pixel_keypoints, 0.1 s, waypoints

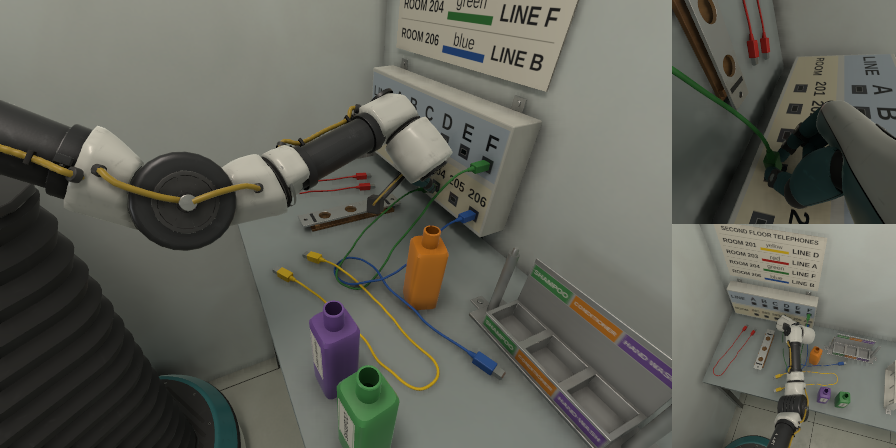R 189 -83 683, 64 36 68, -42 -59 69, 2, tips 20 35 123, 16 59 125, 6 45 63, -10 43 56, -22 42 51. Base. Camera 442, -2 -80 -60

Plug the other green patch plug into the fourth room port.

R565394504597441505592435499t500527488i505471486m500500500r500500499l500500500 B500500500
